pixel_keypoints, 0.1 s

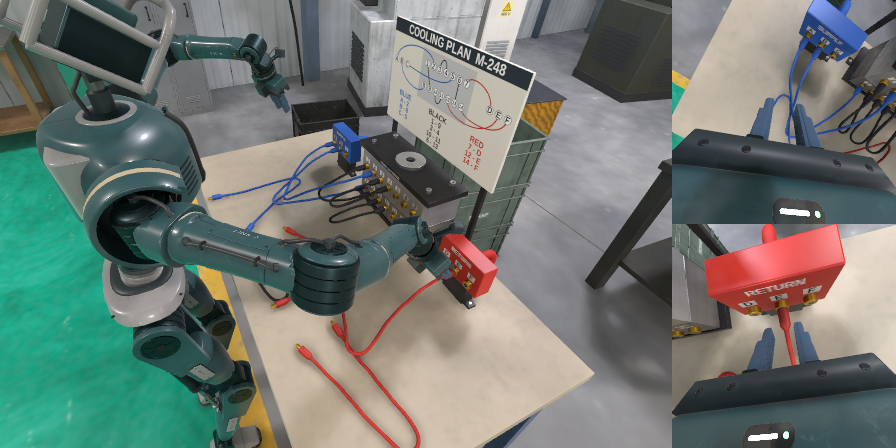R 254 108 899, 51 44 74, 45 59 -67, 28. L -172 -378 1198, 26 49 83, 71 48 -51, 28. Base. Camera 808, 1 -75 -67

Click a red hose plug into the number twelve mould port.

R576529469585546479601569475 L430278500 B500500500
